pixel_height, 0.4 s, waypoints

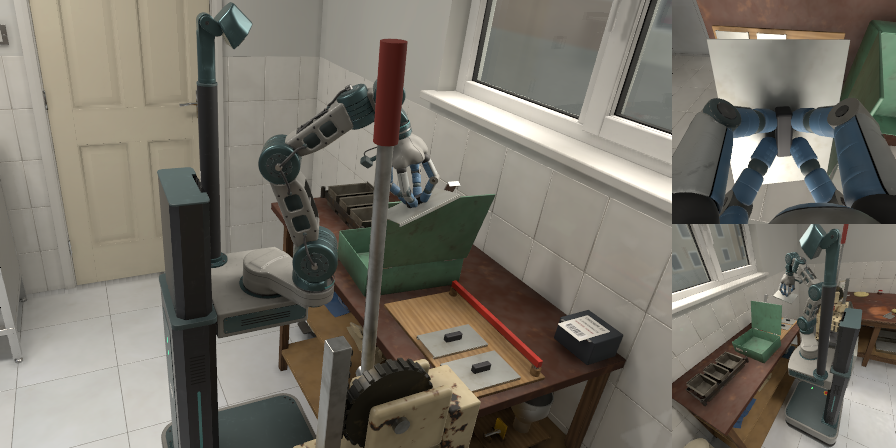R 230 507 1173, 36 93 0, 32 -13 94, 22, tips 0 -20 156, 21 0 157, 0 21 157, -21 0 157. Base. Camera 915, 4 45 89, 100 -8 0

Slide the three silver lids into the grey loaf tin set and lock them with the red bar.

R394168447510498495485t500512494i480500490m500480489r519500490 B500500500
